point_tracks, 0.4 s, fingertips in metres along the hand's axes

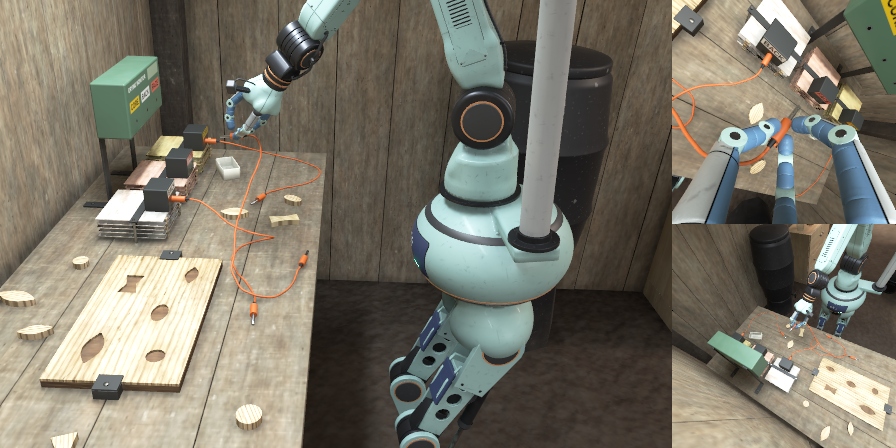R -218 -210 1403, -58 60 55, -2 -69 72, 14, tips 0 -13 149, 16 9 146, -12 9 150. Base. Camera 1529, 3 -88 -47
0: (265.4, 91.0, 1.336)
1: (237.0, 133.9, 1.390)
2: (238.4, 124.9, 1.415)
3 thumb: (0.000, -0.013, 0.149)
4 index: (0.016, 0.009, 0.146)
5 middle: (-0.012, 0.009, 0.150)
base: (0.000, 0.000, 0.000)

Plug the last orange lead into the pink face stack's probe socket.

0: (263.4, 105.6, 1.442)
1: (234.0, 142.9, 1.491)
2: (233.7, 137.9, 1.505)
3 thumb: (0.000, -0.008, 0.147)
4 index: (0.015, 0.009, 0.147)
5 middle: (-0.006, 0.002, 0.146)
